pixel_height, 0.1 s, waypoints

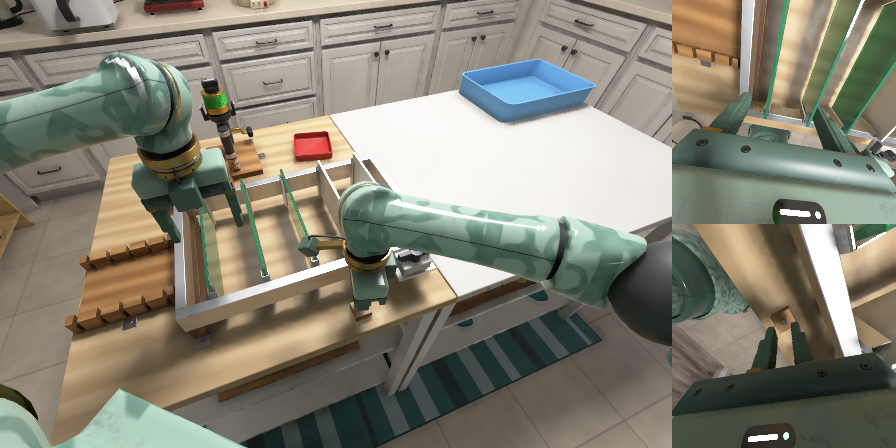R 40 486 264, 0 100 0, -9 0 100, 20. L -209 360 323, -1 100 0, 94 1 35, 86. Base. Camera 542, -1 74 67, 100 1 0

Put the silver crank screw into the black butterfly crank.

R361296057500500500500 L206225182501500500500 B500500500
